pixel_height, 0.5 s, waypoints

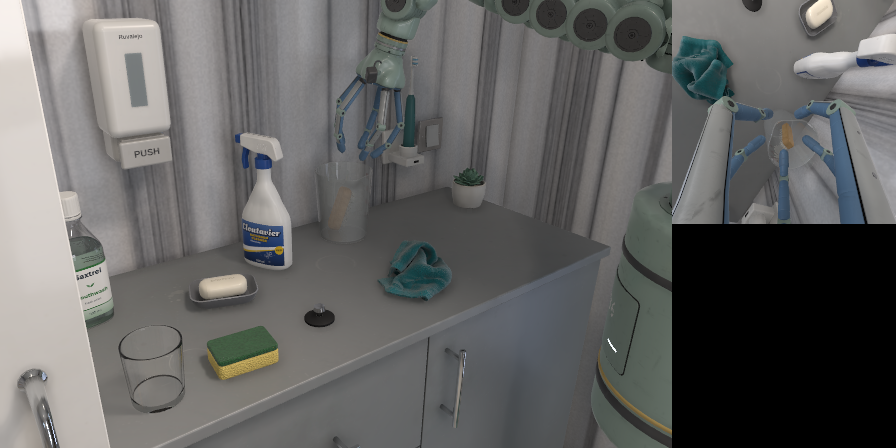R 42 305 1123, -29 96 6, -29 -15 95, 59, tips 0 -36 192, 34 -11 192, 21 29 192, -21 29 192, -34 -11 192. Camera 535, 0 39 92, 100 0 0

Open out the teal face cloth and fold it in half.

R395166223478488482563t500468500i532489500m520527500r480527500l469489500
